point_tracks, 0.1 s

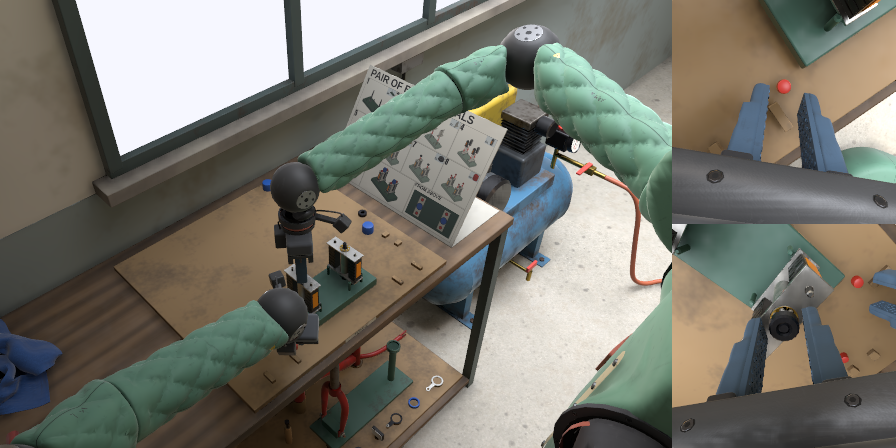R -69 92 1262, 1 75 66, 10 66 -75, 28. L -85 223 1237, 2 36 93, 100 1 -3, 24. Camera 1050, -1 -75 -66
0: (297.0, 223.8, 1.183)
1: (299.6, 260.7, 1.281)
2: (301.0, 278.1, 1.244)
10: (285.2, 325.0, 1.125)
11: (302.4, 338.1, 1.237)
12: (280.0, 337.7, 1.238)

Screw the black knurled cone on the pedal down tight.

0: (297.0, 223.7, 1.184)
1: (297.3, 260.9, 1.281)
2: (303.3, 277.7, 1.246)
10: (285.1, 325.0, 1.126)
11: (302.3, 338.1, 1.237)
12: (279.8, 337.8, 1.238)
